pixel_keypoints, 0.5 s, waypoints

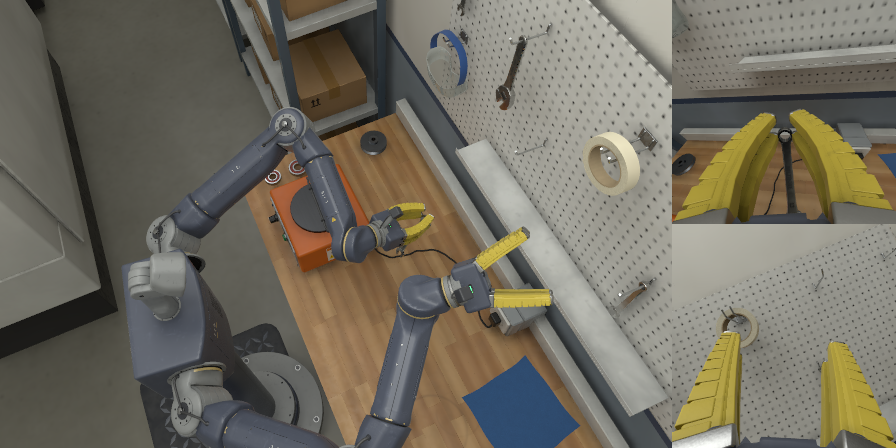R 372 74 1029, 87 -34 -35, 37 93 4, 99. L 239 -22 1506, 86 -31 41, 49 75 -45, 15. Camera 1739, -7 -48 -88

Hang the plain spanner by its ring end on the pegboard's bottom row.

R638588500690516500712601500 L586423392631416394624403393
